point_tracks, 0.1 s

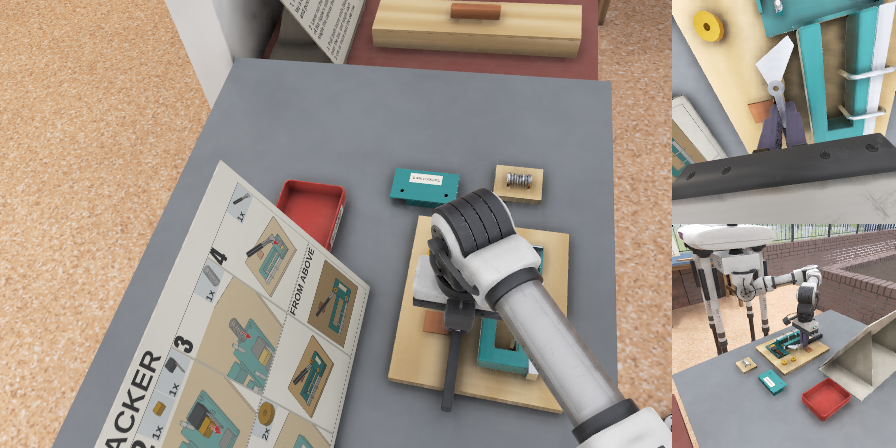R 159 127 748, 12 55 83, 96 13 -23, 7. Base. Camera 741, -13 -55 -83
0: (463.6, 277.2, 0.648)
1: (446.8, 318.6, 0.751)
2: (467.9, 322.2, 0.745)
base: (0.000, 0.000, 0.000)

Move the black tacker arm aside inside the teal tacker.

0: (463.4, 278.7, 0.652)
1: (440.9, 318.8, 0.756)
2: (473.6, 324.4, 0.746)
